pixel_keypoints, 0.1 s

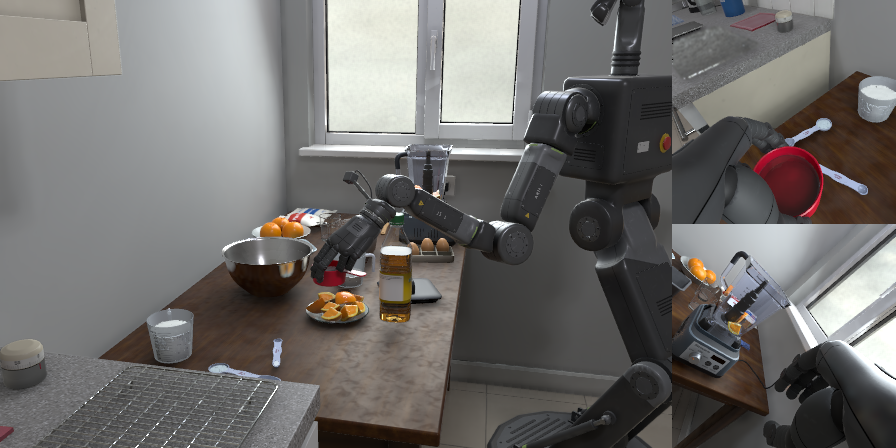R 715 -205 2058, -29 77 57, -79 -53 30, 31, tips 15 23 124, 21 70 126, 4 70 125, -13 71 121, -27 72 109. L -14 99 1319, -36 80 48, 58 -21 79, 67, tips 15 -6 124, 24 -88 125, 6 -87 125, -10 -43 56, -22 -42 51. Base. Camera 653, -1 -96 -26

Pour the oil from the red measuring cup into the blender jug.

R727363500715413501703404499t500500500r500499500l500500500 L512475520505534516483545531t501480499i500510500m500510499r500500500l500500500
